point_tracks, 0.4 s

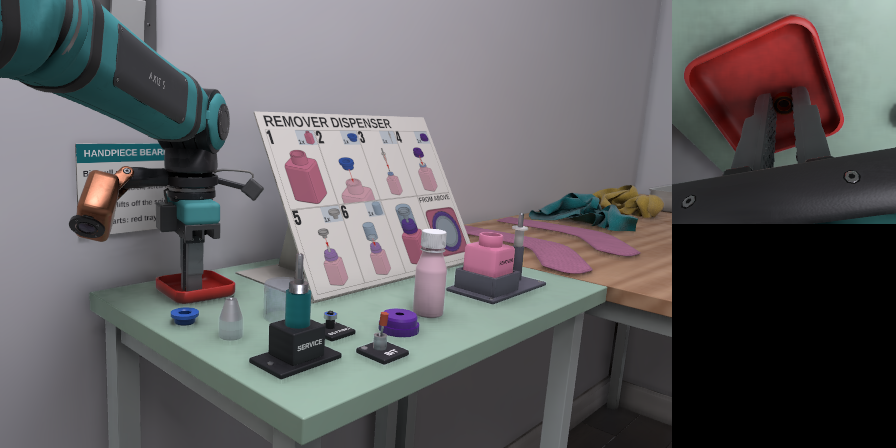R -201 82 839, -5 98 19, 48 19 -86, 15. Camera 267, 5 -98 -19
0: (190.6, 196.5, 0.816)
1: (187.3, 278.4, 0.854)
2: (194.0, 285.2, 0.824)

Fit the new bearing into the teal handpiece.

0: (190.2, 190.9, 0.815)
1: (185.4, 271.8, 0.859)
2: (195.1, 281.3, 0.816)
